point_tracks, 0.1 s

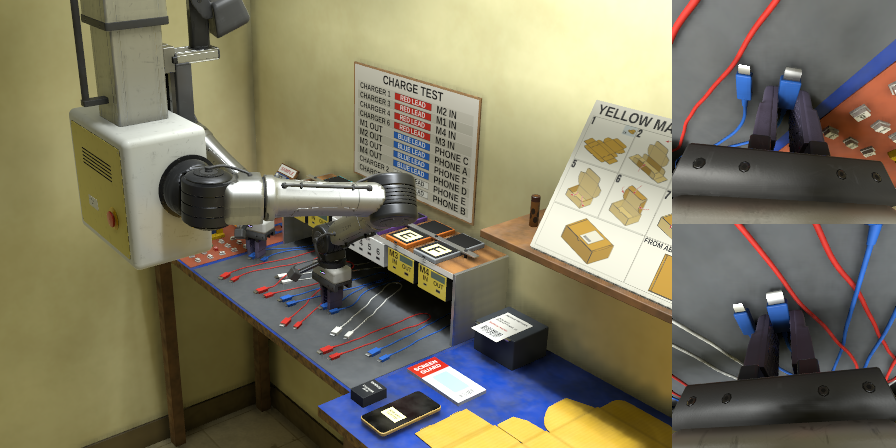R -10 190 2155, 0 92 39, -59 -32 75, 15. L -220 75 2424, 1 92 39, -87 -19 46, 15. Camera 1854, 0 -92 -39
0: (330.8, 255.9, 2.108)
1: (334.9, 302.8, 2.142)
2: (326.7, 297.4, 2.168)
10: (253.8, 210.1, 2.377)
11: (250.4, 249.0, 2.432)
12: (260.8, 251.5, 2.416)

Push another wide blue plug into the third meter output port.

0: (323.1, 248.2, 2.085)
1: (325.5, 294.7, 2.124)
2: (321.1, 291.4, 2.139)
10: (246.2, 201.4, 2.352)
11: (245.0, 241.5, 2.403)
12: (251.4, 242.8, 2.395)
